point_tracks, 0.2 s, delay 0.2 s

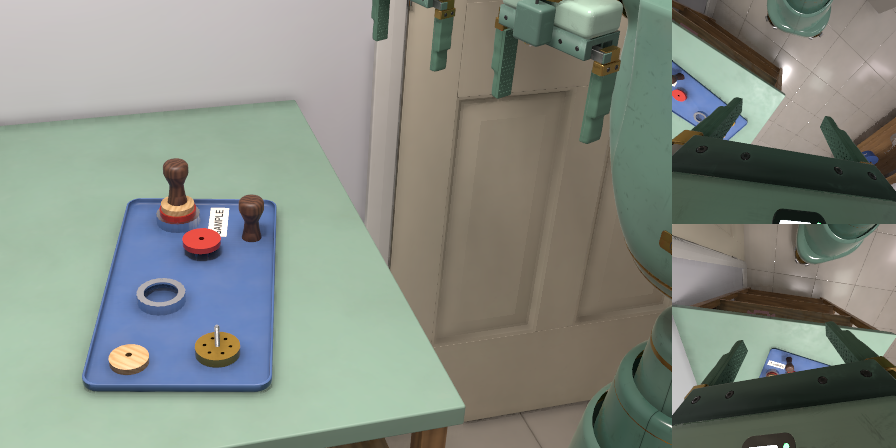R 97 -237 1384, -4 85 53, 59 45 -67, 110. L 208 -117 1036, -3 85 53, 60 44 -67, 110. Base. Camera 775, 3 -85 -53
0: (414.6, -44.2, 1.321)
1: (377.3, 28.9, 1.428)
2: (439.9, 61.2, 1.341)
10: (562.2, -11.2, 0.972)
11: (594.2, 130.3, 0.993)
12: (498.3, 82.3, 1.080)
base: (0.000, 0.000, 0.000)

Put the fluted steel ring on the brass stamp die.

0: (414.0, -43.7, 1.319)
1: (376.8, 29.3, 1.427)
2: (439.3, 61.8, 1.340)
10: (561.5, -9.8, 0.972)
11: (593.5, 131.8, 0.992)
12: (497.6, 83.5, 1.079)
base: (0.036, 0.010, 0.000)
